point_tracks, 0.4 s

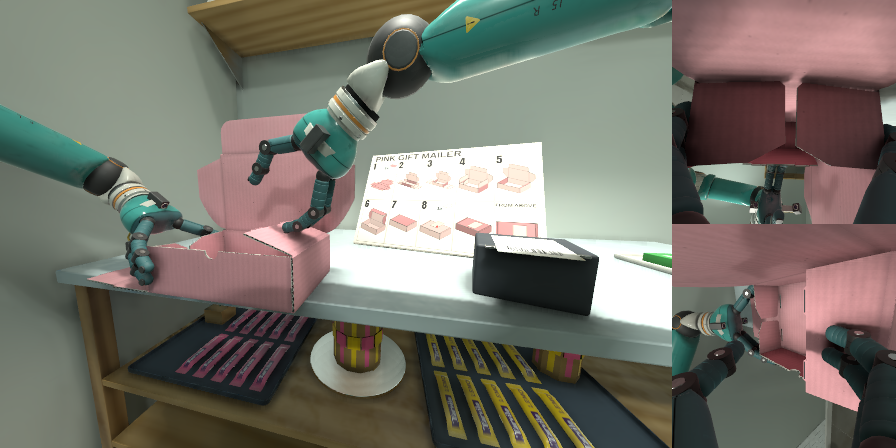R -91 -36 340, -68 59 43, 64 77 -5, 75, tips 0 -47 146, 12 46 146, -12 44 147. L -239 56 390, 79 61 -10, 23 -14 96, 126, tips 0 91 135, 12 -83 140, -12 -89 137. Base. Head 14 8. Camera 946, 0 -99 -14
0: (328.1, 139.7, 0.289)
1: (255.9, 175.3, 0.343)
2: (294.9, 223.1, 0.338)
3: (0.000, -0.047, 0.146)
4: (0.012, 0.046, 0.146)
5: (-0.012, 0.044, 0.147)
10: (149.0, 213.6, 0.402)
11: (226.7, 245.5, 0.460)
12: (155.6, 269.7, 0.319)
13: (0.000, 0.091, 0.135)
14: (0.012, -0.083, 0.140)
15: (-0.012, -0.089, 0.137)
base: (0.000, 0.000, 0.000)
head: (0.244, 0.140)

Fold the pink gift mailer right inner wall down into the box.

0: (322.7, 146.9, 0.292)
1: (252.3, 182.4, 0.346)
2: (292.1, 229.7, 0.340)
4: (0.012, 0.047, 0.146)
5: (-0.012, 0.047, 0.147)
10: (149.4, 213.5, 0.401)
11: (226.9, 245.7, 0.460)
12: (155.8, 269.6, 0.319)
13: (0.000, 0.092, 0.135)
14: (0.012, -0.085, 0.139)
15: (-0.012, -0.087, 0.138)
